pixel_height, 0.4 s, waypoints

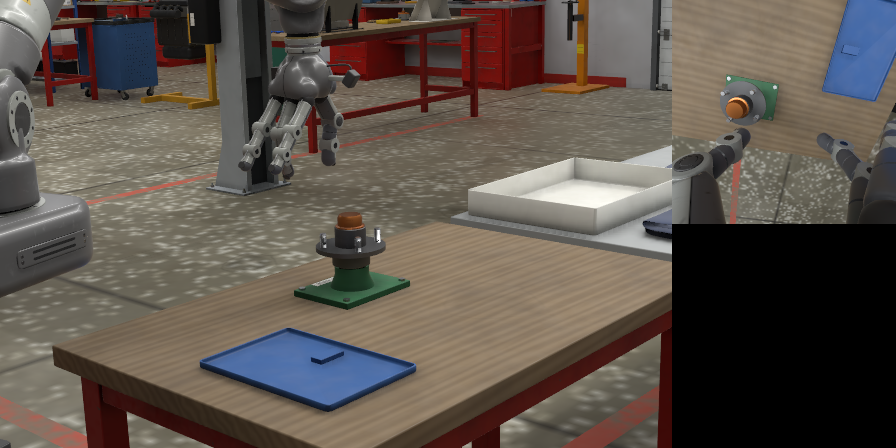R -59 337 1809, 0 100 0, -58 0 -82, 90, tips 0 -58 176, 30 124 157, 0 55 178, -30 125 157. Base. Camera 599, -1 24 97, 100 4 0

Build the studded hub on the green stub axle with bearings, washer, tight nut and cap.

done
